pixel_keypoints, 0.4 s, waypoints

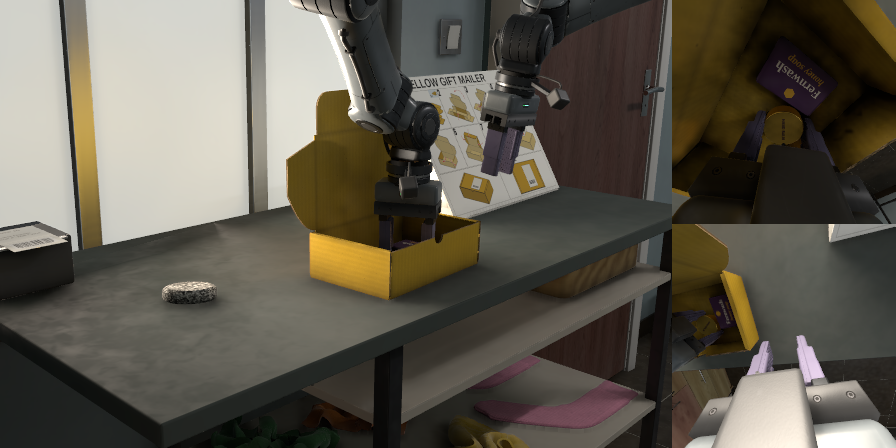R 268 -95 1316, -16 94 30, 67 -12 73, 36. L 108 54 1227, -1 97 25, 96 8 -27, 52. Base. Camera 384, 1 -97 -25

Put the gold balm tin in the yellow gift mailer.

R676306500 L571438500597555499542548502 B500500500
